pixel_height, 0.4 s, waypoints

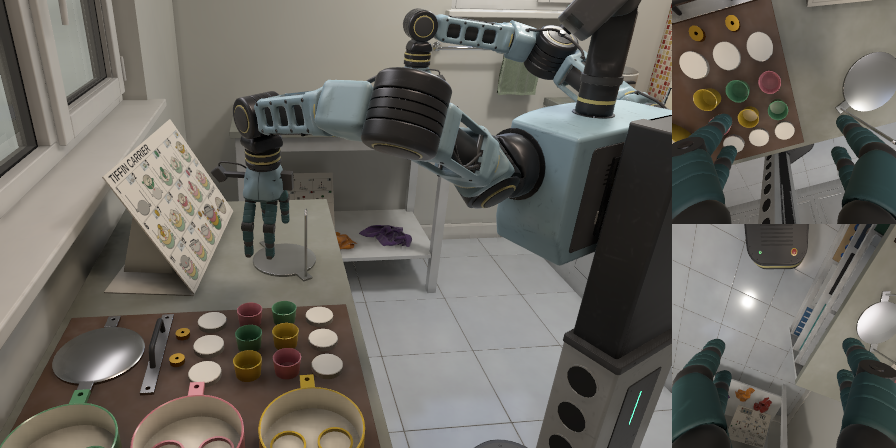R 189 334 1238, 0 100 0, -85 0 -53, 112, tips 19 -66 131, 19 66 131, -19 66 131, -19 -66 131. L -112 438 852, 2 100 8, 14 -8 99, 102, tips 19 59 131, 19 -59 131, -19 -59 131, -19 60 131. Base. Camera 636, 1 44 90, 100 -2 0

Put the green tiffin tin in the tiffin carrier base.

R411122302 L238255185504427501463t500480500i500519500m500519500r500479500 B500500500
